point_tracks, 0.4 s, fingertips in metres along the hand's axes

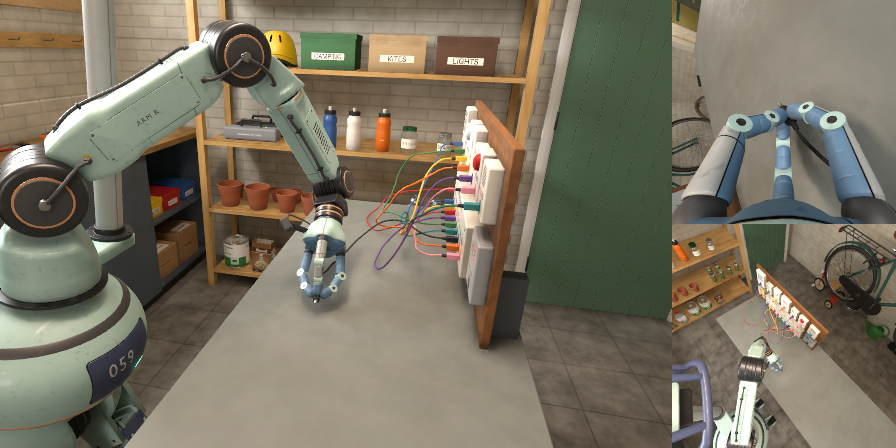R -34 127 865, -12 85 -51, 4 52 85, 4, tips 0 -5 145, 12 5 147, -11 5 147. Base. Camera 477, 3 -93 -36
0: (325.1, 234.8, 0.926)
1: (316.6, 286.2, 0.855)
2: (317.6, 291.1, 0.875)
3 thumb: (0.000, -0.005, 0.145)
4 index: (0.012, 0.005, 0.147)
5 middle: (-0.011, 0.005, 0.147)
base: (0.000, 0.000, 0.000)

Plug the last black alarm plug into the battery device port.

0: (327.8, 219.5, 0.908)
1: (335.2, 271.6, 0.839)
2: (333.8, 276.0, 0.856)
3 thumb: (0.000, -0.001, 0.143)
4 index: (-0.002, 0.002, 0.139)
5 middle: (0.004, 0.001, 0.139)
